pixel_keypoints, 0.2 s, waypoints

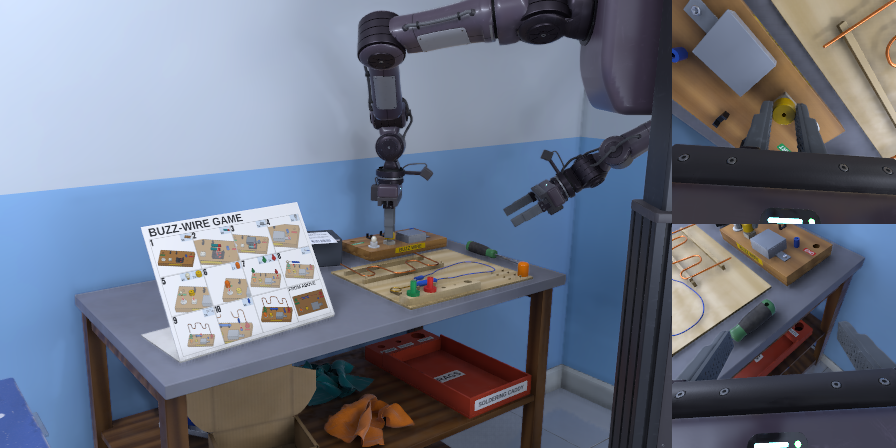R 439 -21 1690, -83 51 20, 9 -23 97, 110. L 131 18 1658, 1 97 22, -19 22 -96, 23. Base. Camera 459, 0 -97 -23

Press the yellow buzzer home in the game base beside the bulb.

R718448500 L553441500551516502553511498 B500500500
